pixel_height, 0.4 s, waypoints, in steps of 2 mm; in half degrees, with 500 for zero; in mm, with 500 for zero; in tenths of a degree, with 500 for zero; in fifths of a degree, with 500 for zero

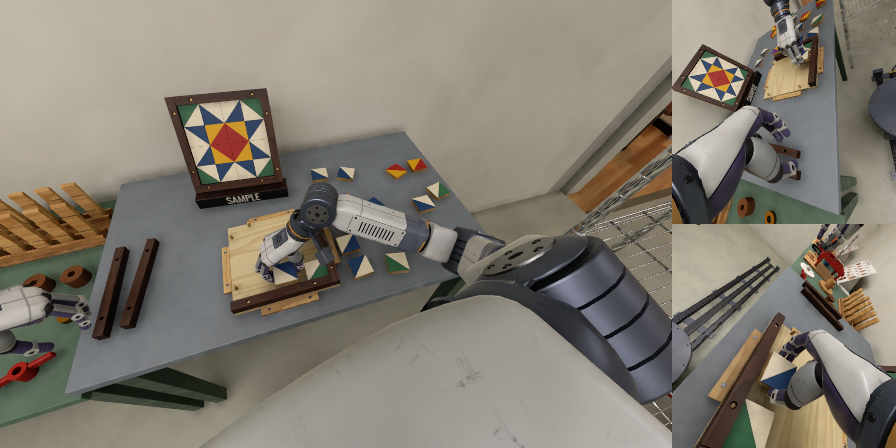R -127 580 299, 0 100 0, -96 0 -29, 49, tips 15 14 124, 24 78 125, 6 78 125, -10 43 56, -22 42 51. L -466 471 126, 0 100 0, -65 -1 -76, 38, tips 15 -20 125, 24 -74 125, 6 -73 125, -10 -40 66, -21 -39 59. Base. Head -35 52. Camera 1432, 0 79 61, 100 0 0

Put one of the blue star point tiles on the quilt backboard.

R284275416500499500485t501514499i499494499m500493498r500500500l501499501 L062333481t500500500r500500500l500500500 B500500500 E500500
